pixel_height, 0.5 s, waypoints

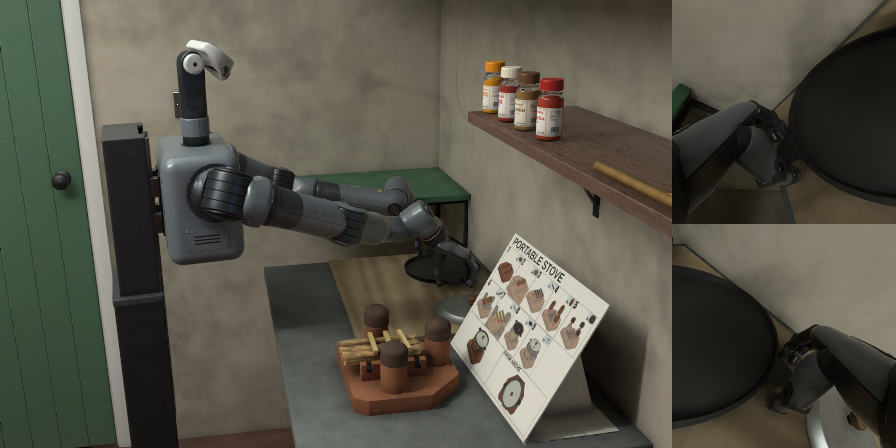R 300 814 2007, 0 100 -1, 99 0 14, 59, tips 17 9 123, 27 84 125, 6 85 124, -16 85 121. L 267 815 2256, -1 99 11, -99 0 -14, 51, tips 16 -13 124, 27 -81 125, 6 -81 125, -13 -40 66. Base. Camera 845, -1 31 95, 100 3 0

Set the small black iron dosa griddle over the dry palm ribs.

R453281027501500499501t500500500i500500500m500500500r500500500 L430249030499500500499t500500500i500500500m500500500r500500500 B500500500
